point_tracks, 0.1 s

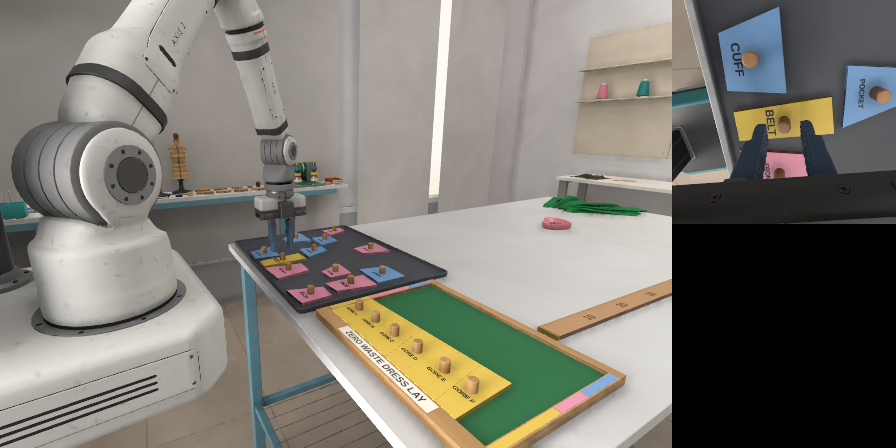R -130 51 878, 0 96 26, 88 -12 47, 30. Base. Camera 318, 0 -97 -25
0: (279.2, 195.1, 0.846)
1: (270.9, 245.9, 0.866)
2: (290.7, 242.7, 0.889)
base: (0.000, 0.000, 0.000)

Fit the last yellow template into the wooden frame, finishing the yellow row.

0: (279.3, 196.4, 0.847)
1: (271.0, 247.2, 0.867)
2: (290.8, 244.0, 0.890)
